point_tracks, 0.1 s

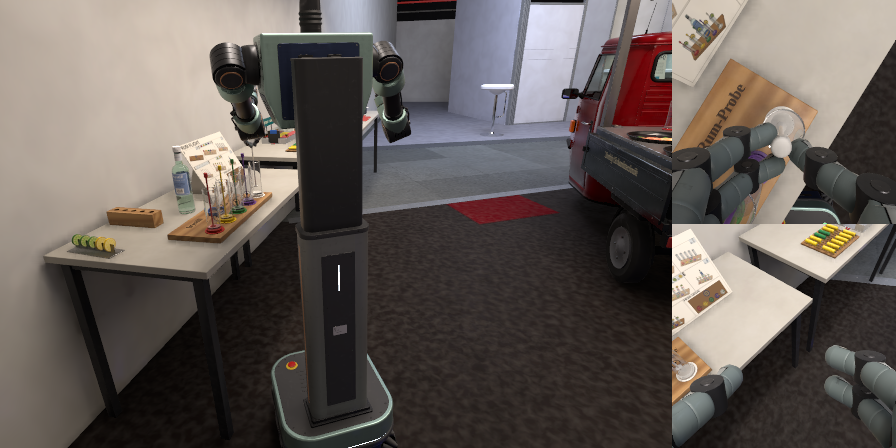R 28 -582 1769, -37 35 86, 86 -21 46, 57, tips 0 -38 145, 12 37 146, -12 36 146. L -384 -368 1845, -6 77 64, 96 -13 25, 4, tips 0 11 146, 12 -13 148, -12 -6 146. Base. Camera 1430, -2 -93 -38
0: (352.6, 71.8, 1.666)
1: (333.7, 90.8, 1.752)
2: (348.9, 89.8, 1.787)
3: (0.000, -0.038, 0.145)
4: (0.012, 0.037, 0.146)
5: (-0.012, 0.036, 0.146)
10: (249.2, 117.9, 1.769)
11: (253.8, 142.2, 1.848)
12: (248.5, 142.6, 1.842)
13: (0.000, 0.011, 0.146)
14: (0.012, -0.013, 0.148)
15: (-0.012, -0.006, 0.146)
base: (0.000, 0.000, 0.000)

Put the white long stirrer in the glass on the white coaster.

5: (-0.012, 0.037, 0.146)
10: (249.4, 122.7, 1.774)
11: (253.5, 146.7, 1.854)
12: (249.1, 147.1, 1.849)
13: (0.000, 0.008, 0.145)
14: (0.012, -0.007, 0.146)
15: (-0.012, -0.007, 0.146)
